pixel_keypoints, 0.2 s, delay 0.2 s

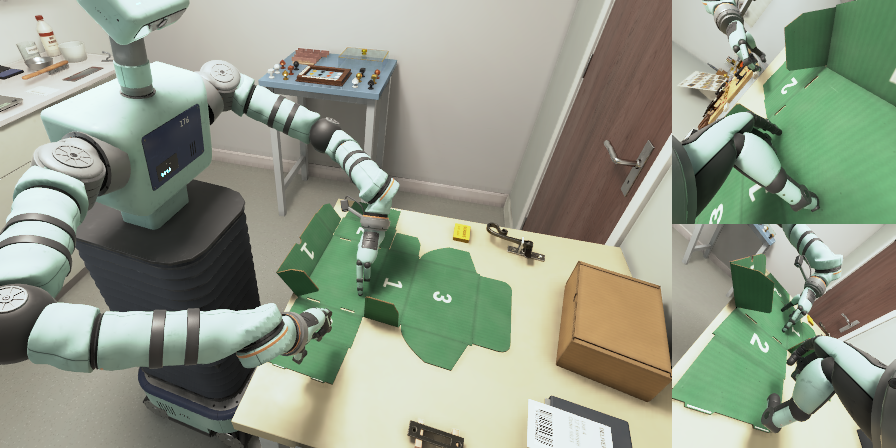R -39 219 724, 11 73 68, 60 -59 54, 30, tips 13 10 91, 13 68 91, 5 37 63. L 63 120 905, -1 78 63, 18 -62 77, 62, tips 13 12 102, 13 -88 104, 5 -37 63. Base. Camera 677, 1 -77 -63

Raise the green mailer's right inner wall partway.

R456651498460718501475690498t500500500i500500500m500500500 L529526512527567506524598519t502492502i501514503m500500500 B500500500
